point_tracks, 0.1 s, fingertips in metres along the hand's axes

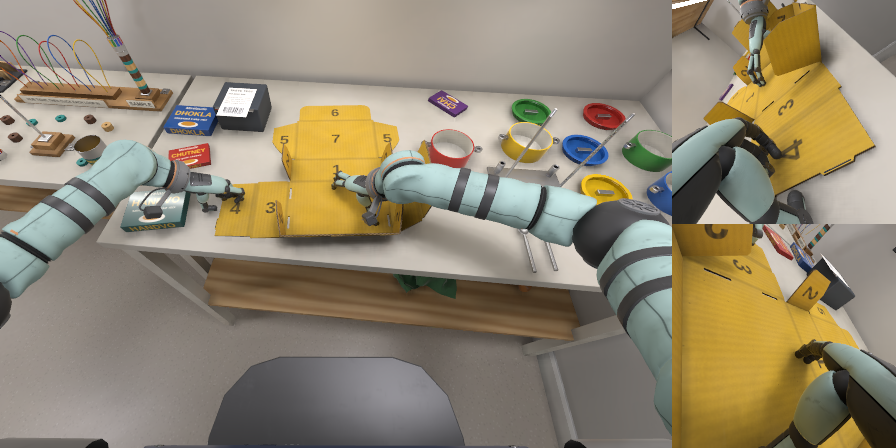R 42 -42 677, -1 52 85, -65 -65 39, 81, tips 13 -29 90, 17 107 92, 3 110 90. L -251 -41 675, 8 50 86, -94 33 -10, 25, tips 13 -13 90, 13 -65 91, 5 -37 63. Base. Head 0 52. Camera 551, 0 -53 -85
0: (356.9, 170.0, 0.575)
1: (368.4, 219.0, 0.657)
2: (339.0, 191.9, 0.697)
3 thumb: (0.013, -0.029, 0.090)
4 index: (0.017, 0.107, 0.092)
5 middle: (0.003, 0.110, 0.090)
10: (201.7, 171.6, 0.571)
11: (216.7, 208.6, 0.672)
12: (235.8, 202.3, 0.677)
13 thumb: (0.013, -0.013, 0.090)
14 index: (0.013, -0.065, 0.091)
15 middle: (0.005, -0.037, 0.063)
base: (0.000, 0.000, 0.000)
head: (0.001, 0.906)

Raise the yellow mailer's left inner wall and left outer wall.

0: (356.4, 173.5, 0.586)
1: (368.6, 221.7, 0.666)
2: (339.5, 195.5, 0.708)
3 thumb: (0.012, -0.016, 0.100)
4 index: (0.017, 0.099, 0.097)
5 middle: (0.004, 0.105, 0.093)
10: (205.8, 172.4, 0.574)
11: (220.3, 209.2, 0.675)
12: (239.3, 202.9, 0.680)
14 index: (0.013, -0.066, 0.092)
15 middle: (0.005, -0.037, 0.062)
